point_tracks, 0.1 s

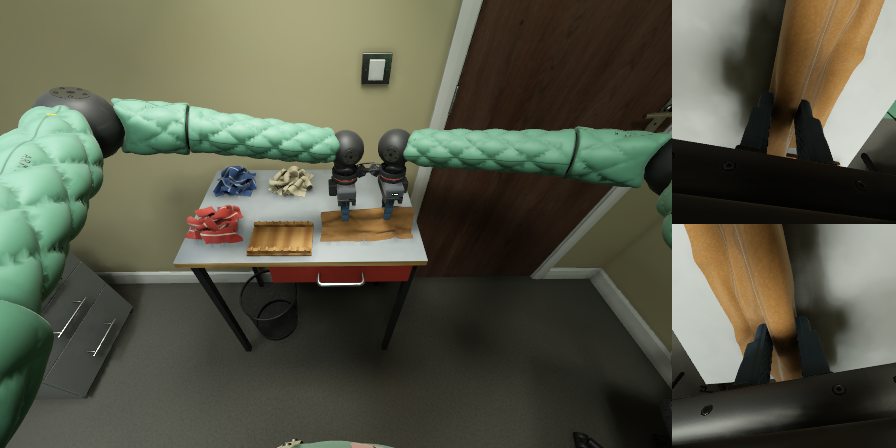R 149 -36 821, 1 73 68, -6 -68 73, 24. L 26 -31 815, 1 73 68, 6 68 -73, 22. Base. Head 0 46. Camera 1418, 0 -69 -73
0: (390.3, 176.7, 0.739)
1: (386.6, 215.7, 0.805)
2: (383.7, 206.2, 0.837)
10: (344.4, 178.3, 0.733)
11: (344.3, 217.2, 0.800)
12: (343.1, 207.8, 0.831)
base: (0.000, 0.000, 0.000)
head: (-0.001, 0.800)

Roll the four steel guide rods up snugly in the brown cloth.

0: (389.8, 168.4, 0.739)
1: (386.9, 209.1, 0.798)
2: (384.1, 201.5, 0.829)
10: (343.9, 170.1, 0.734)
11: (344.2, 210.8, 0.794)
12: (343.1, 203.3, 0.824)
head: (0.000, 0.800)
